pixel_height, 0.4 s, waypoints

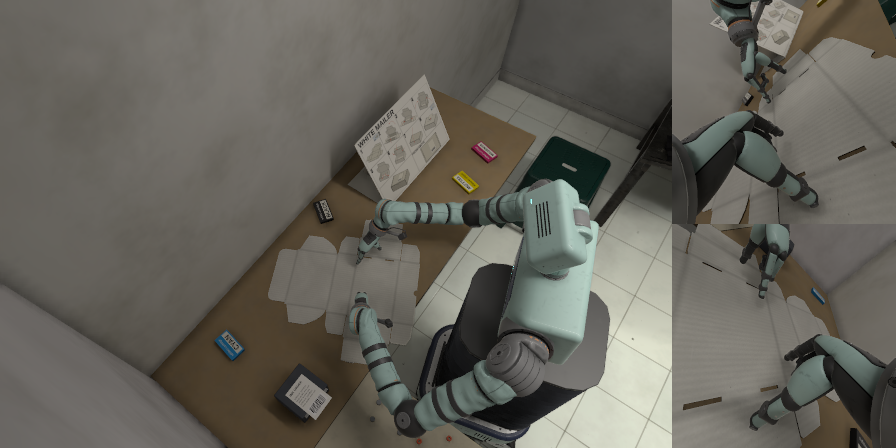R 20 1508 779, 3 100 0, -83 2 -55, 57, tips 13 -9 104, 13 84 105, 5 37 62. L -4 1508 585, -1 100 5, 11 5 -99, 58, tips 13 10 103, 13 -84 105, 5 -37 62. Base. Camera 1542, -5 86 52, 100 6 0

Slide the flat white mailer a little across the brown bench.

R369236036503544494501t500500500i500504499m500500500 L380322037510486502499t500499500i500497499m500500500 B500500500
